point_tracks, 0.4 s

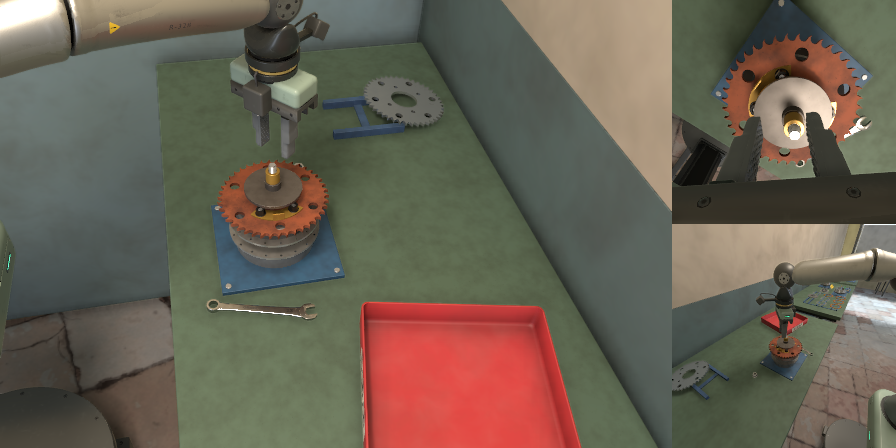R -86 -117 913, -4 68 73, 83 43 -36, 35. Camera 777, 4 -69 -73
0: (272.2, 68.5, 0.826)
1: (259.4, 133.7, 0.923)
2: (289.9, 148.5, 0.903)

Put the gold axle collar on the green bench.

0: (269.0, 94.8, 0.831)
1: (256.2, 157.0, 0.928)
2: (286.5, 172.2, 0.909)
